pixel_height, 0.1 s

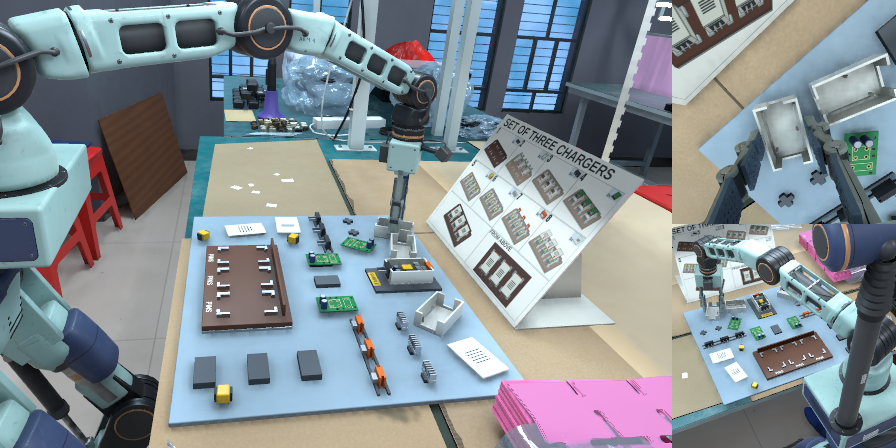R 164 445 1022, 0 100 0, -24 0 -97, 49. Base. Camera 489, 3 41 91, 100 -8 0

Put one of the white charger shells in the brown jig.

R395219045500500500495 B500500500
